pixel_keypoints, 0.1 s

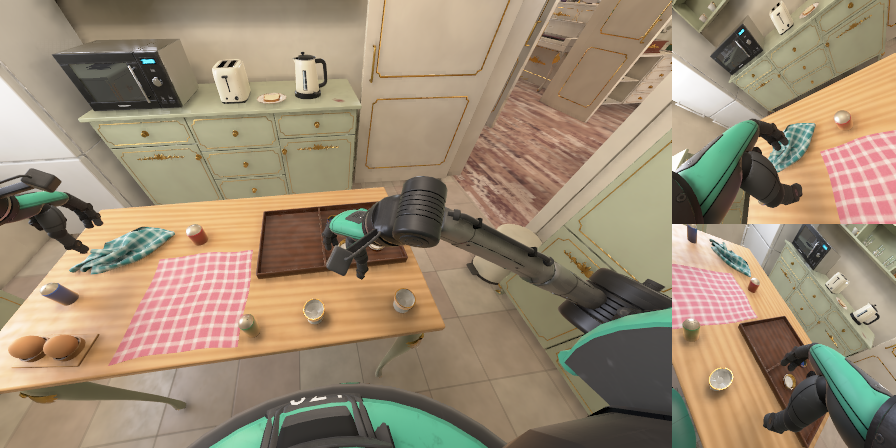R 19 66 445, 0 68 73, -61 -58 54, 75, tips 15 2 125, 24 92 126, 6 91 125, -10 40 66, -21 39 60. L -520 21 467, 1 68 74, 40 67 -62, 60, tips 15 -10 124, 24 -84 125, 6 -84 125, -10 -40 66, -21 -39 59. Base. Head -8 46. Camera 565, 0 -68 -74

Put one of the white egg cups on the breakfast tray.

R489522519505603520476556512t500500500i500500500m500500500r500500500l500500501 L171468525226553518238510523t500500500i500500499m500500500r500500500l500500500
